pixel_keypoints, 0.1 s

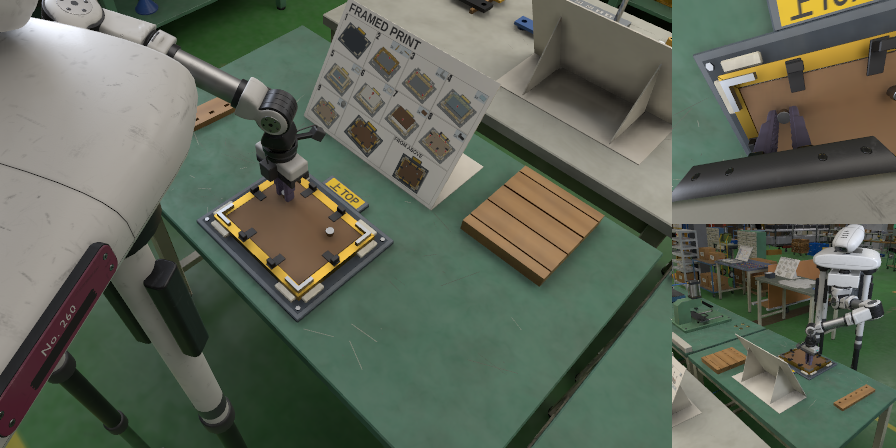R -109 -68 1165, 0 61 79, 69 57 -44, 17. Base. Camera 931, 1 -61 -80

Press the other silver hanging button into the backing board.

R445392500446447497452455503 B500500500
